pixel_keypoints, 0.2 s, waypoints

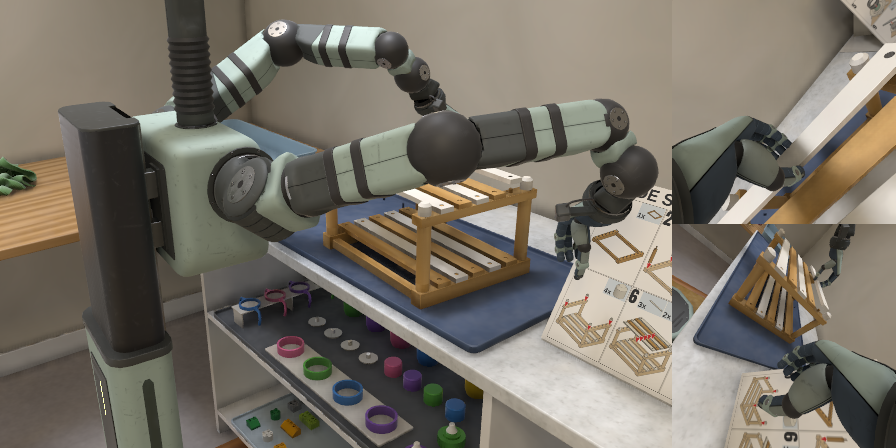R 361 59 1054, 1 92 38, -11 -38 92, 42, tips 13 12 105, 18 66 105, 3 66 105, -11 67 102. L 247 -141 1435, 5 95 32, -86 20 -46, 25, tips 12 -20 104, 17 -58 105, 3 -58 105, -10 -59 102. Base. Camera 634, -2 -93 -38

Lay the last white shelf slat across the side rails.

R743445500743570498724542502t500500500i500500500m500500499r500500500 L617314500611402503623398498t500485496i500508498m500505499r500502500 B500500500
